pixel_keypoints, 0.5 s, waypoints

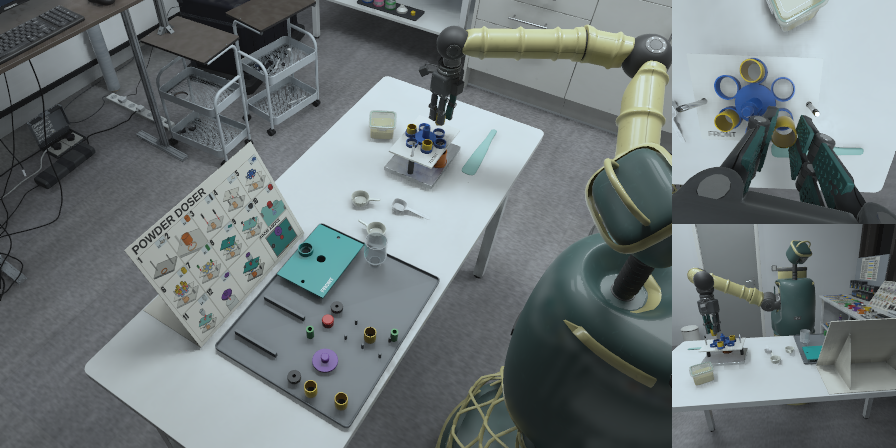R 309 -323 1661, 0 67 75, 73 -51 45, 25. Base. Camera 1185, -1 -67 -75

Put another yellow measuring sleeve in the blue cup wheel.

R609289504599344505607336503 B500500501
